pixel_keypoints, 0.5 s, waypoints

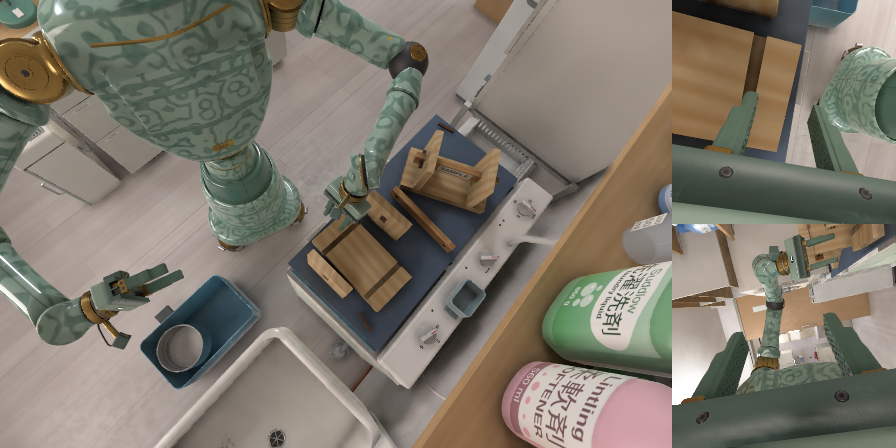R -346 102 664, 88 -42 19, -7 29 95, 70. L -2 -13 865, -32 49 81, -69 -71 16, 47. Base. Camera 1776, 7 -29 -95

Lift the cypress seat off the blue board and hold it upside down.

R275612500 L512473583490494574506518574 B500500500
